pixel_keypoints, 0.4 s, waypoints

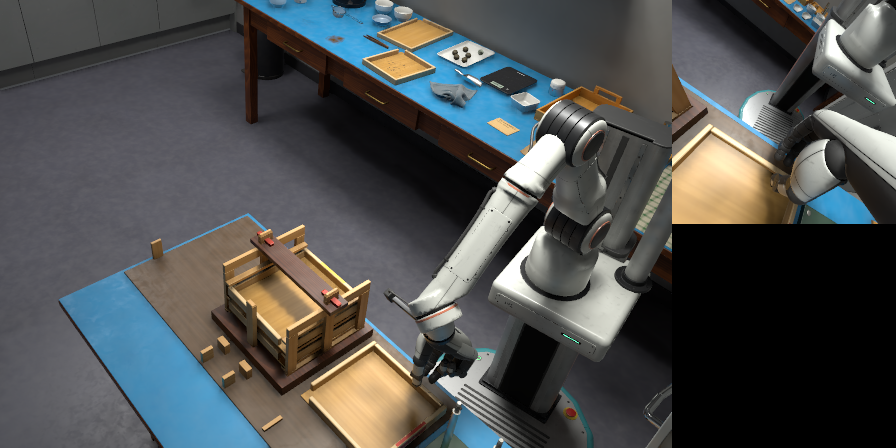R 200 343 1453, -27 83 48, 71 -17 69, 22, tips 22 44 177, 33 88 178, 9 89 178, -14 57 93, -31 55 85. Base. Camera 1255, 7 -76 -65

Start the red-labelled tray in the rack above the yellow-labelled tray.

R602680515578744514591733516t500500500m500500500r500500500l501500500 B500500500
